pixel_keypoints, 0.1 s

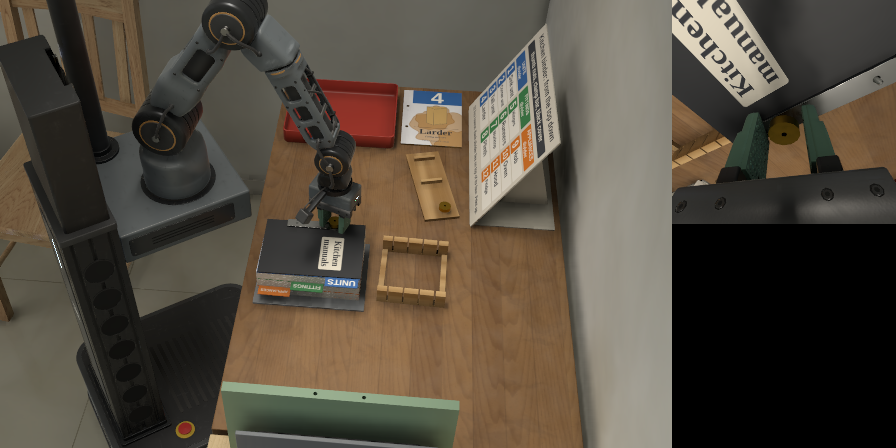R -2 -7 1890, 0 69 72, -89 -33 31, 34. Base. Camera 1464, 0 -69 -73

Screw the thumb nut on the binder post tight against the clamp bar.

R498431500510493505486494495 B500500500
